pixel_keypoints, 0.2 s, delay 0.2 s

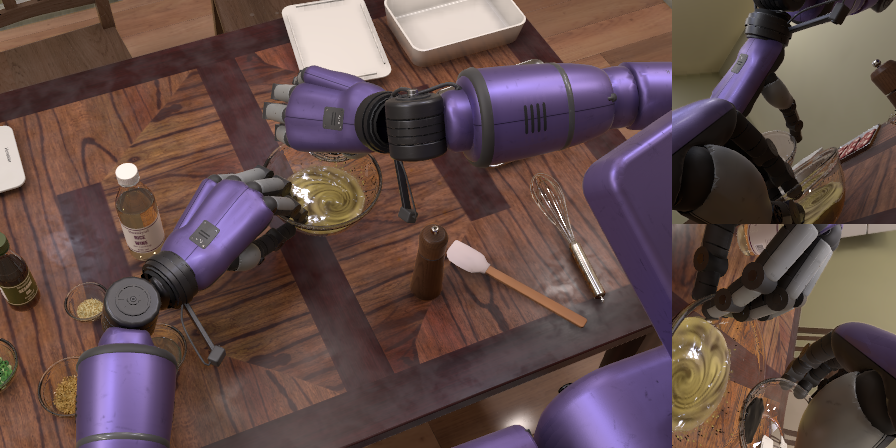R -2 -169 1559, 13 -14 98, -99 -12 11, 126, tips 27 6 218, 37 158 219, 7 160 219, -22 155 213, -46 151 192. L -80 -2 1524, 46 -5 88, -43 86 28, 2, tips 26 -66 218, 36 -97 220, 7 -92 219, -22 -104 213, -48 -92 191. Camera 1306, 0 -60 -80

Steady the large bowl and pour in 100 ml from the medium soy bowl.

R494320505536357506463344503t499517501i500490500m500493500r500500500l499506498 L415503500451503500454490500t500494498i500508497m501502499r500501499l500500500
